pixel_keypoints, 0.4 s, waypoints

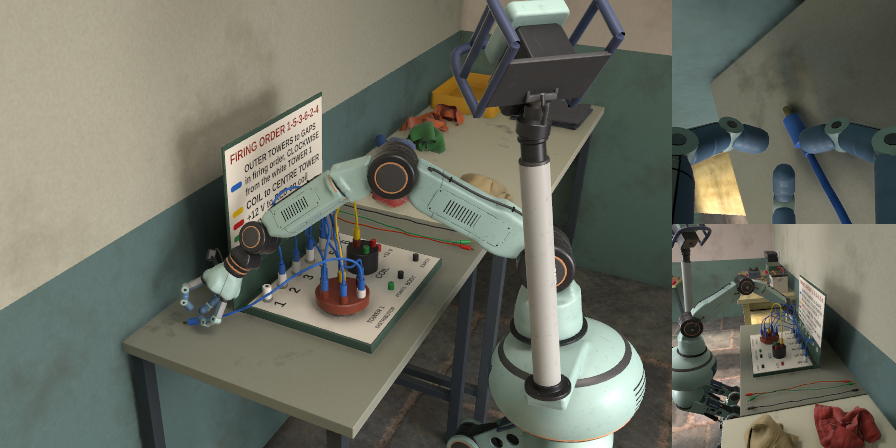R -330 213 1767, -63 72 28, 77 55 32, 27, tips 0 -21 133, 19 11 133, -19 11 133. Base. Camera 1048, 0 -89 -47

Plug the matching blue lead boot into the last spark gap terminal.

R393596509353637507371656509t500500500i500500500m500500500 B500500500
